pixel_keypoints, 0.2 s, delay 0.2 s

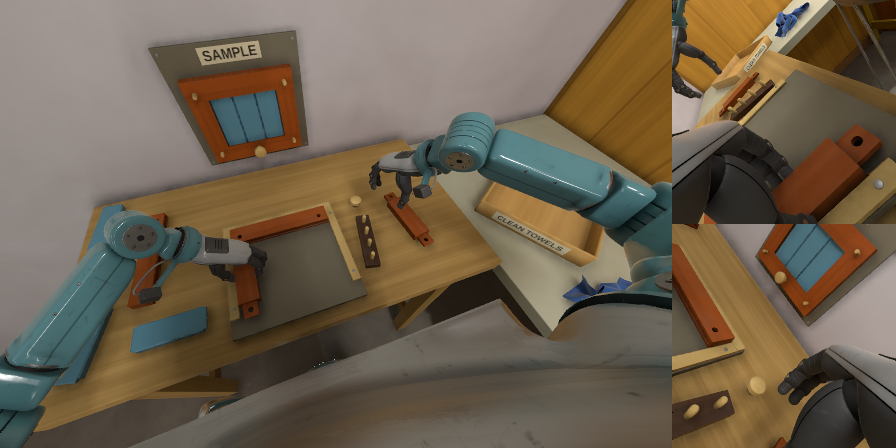R 124 -73 574, 0 57 82, -64 -63 44, 66, tips 15 6 124, 21 87 126, 4 87 125. L -205 110 542, 1 56 83, -95 25 -17, 39, tips 18 -19 124, 21 -72 126, 4 -72 125. Base. Camera 1403, 0 -57 -82

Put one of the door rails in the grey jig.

R560392503565470500537437505t500500500i500501500m500500500 L387531504398573506418565502t498474493i499518495m500509497 B500500500
